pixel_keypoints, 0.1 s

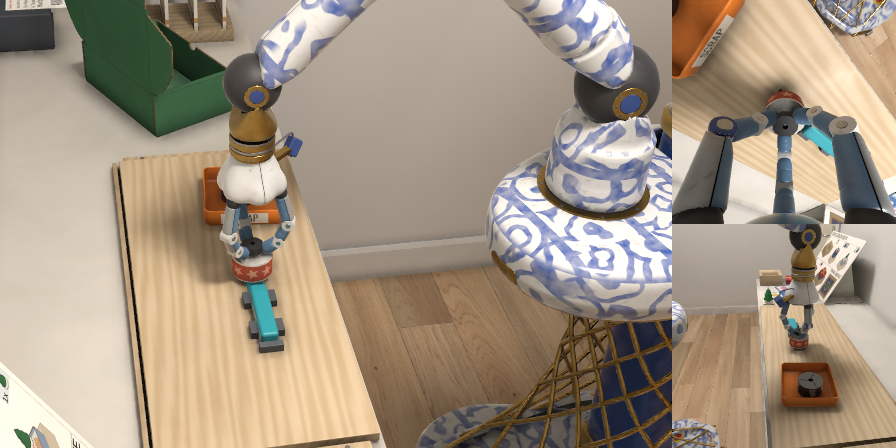R -117 26 1546, -5 80 59, 42 55 -72, 23, tips 0 -18 145, 18 10 146, -16 10 146. Base. Camera 1019, 5 -80 -59

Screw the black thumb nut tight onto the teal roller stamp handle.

R417419500418518498414536503t500525485i466483475m532480475 B500500500
